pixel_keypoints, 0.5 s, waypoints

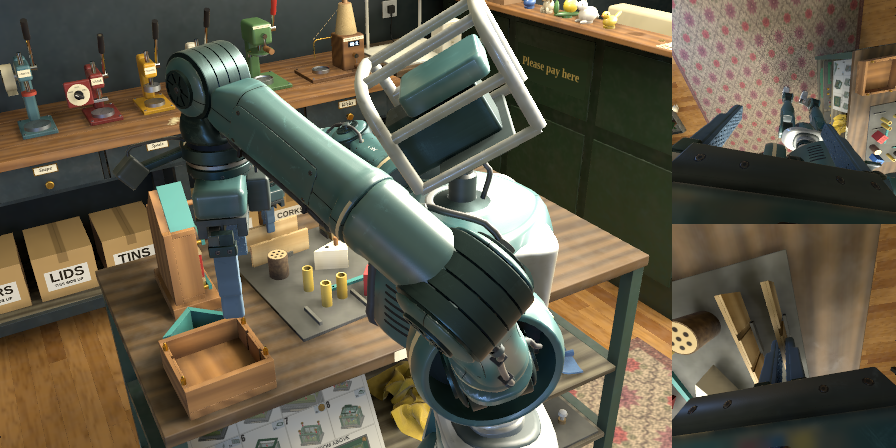R -169 6 1821, 5 88 47, -52 -39 77, 7. L -106 51 757, 5 88 48, -9 -47 88, 110. Base. Camera 935, -5 -88 -48

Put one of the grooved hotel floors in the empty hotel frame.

R426398466433468469428464465 L385416500 B500500500
